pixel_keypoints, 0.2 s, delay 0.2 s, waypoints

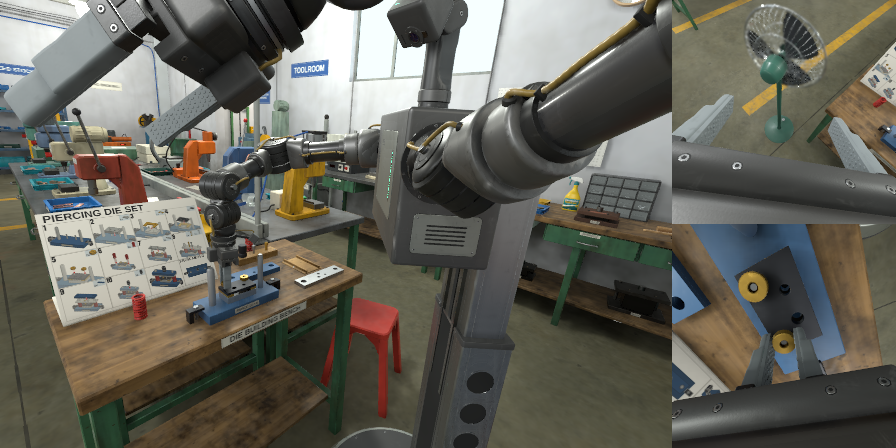R -326 171 942, -6 95 29, 56 28 -78, 23. L -168 -79 243, -83 53 13, 7 -14 99, 110. Base. Camera 536, 6 -95 -29

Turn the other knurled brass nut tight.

R388528500390579509388592489 L403198500 B500500500
